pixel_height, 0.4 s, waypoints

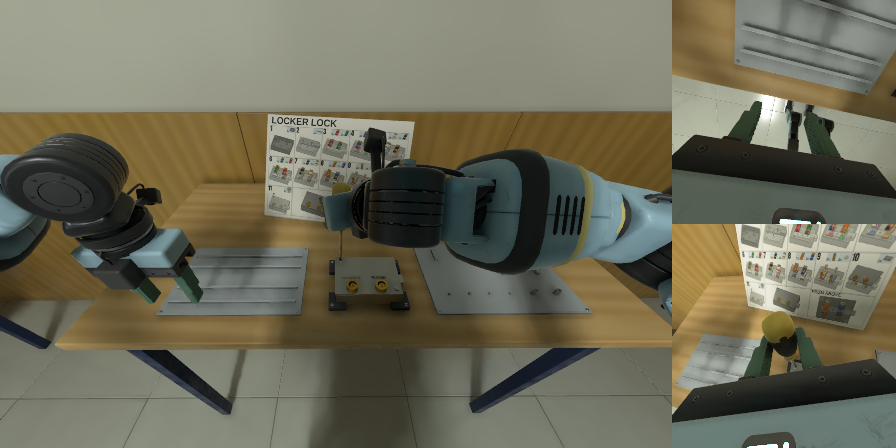R 11 243 344, -27 55 79, 94 -1 33, 33. L -261 317 203, 0 100 0, 100 0 0, 60. Base. Head 0 40. Camera 442, 0 64 77, 100 0 0

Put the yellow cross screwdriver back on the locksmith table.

R341197215499499500467 L172293126 B500500500
